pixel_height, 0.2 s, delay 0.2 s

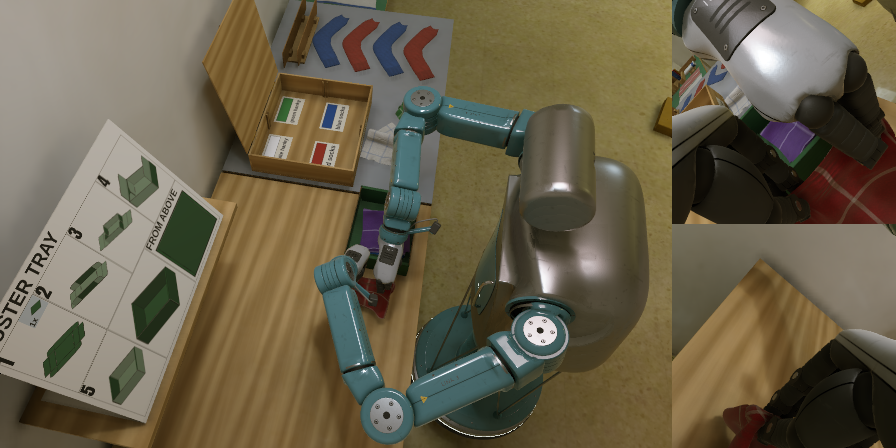R 117 1110 506, 0 100 -1, -37 -1 -93, 0, tips 15 36 125, 21 49 125, 8 50 126. L 48 1109 530, 1 100 2, -35 2 -93, 0, tips 15 -36 124, 22 -50 126, 4 -51 125. Base. Camera 1256, 0 85 52, 100 0 0

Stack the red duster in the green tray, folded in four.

R392280138500507500500t503532486i498482491m497489494 L362270140500506500500t503470487i497521490m501508496
